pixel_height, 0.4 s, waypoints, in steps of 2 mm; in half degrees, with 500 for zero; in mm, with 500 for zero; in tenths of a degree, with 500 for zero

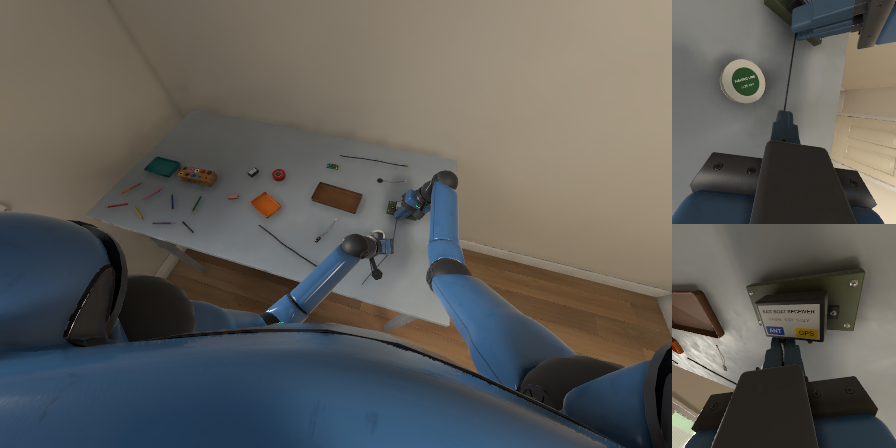R 244 752 480, -42 90 3, 87 42 -26, 8. L 192 747 345, 62 71 33, 78 -57 -24, 0. Base. Camera 1590, 0 86 51, 100 0 0

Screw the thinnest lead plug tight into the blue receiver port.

R398215418505500518515 L388246422500500500501 B500500500
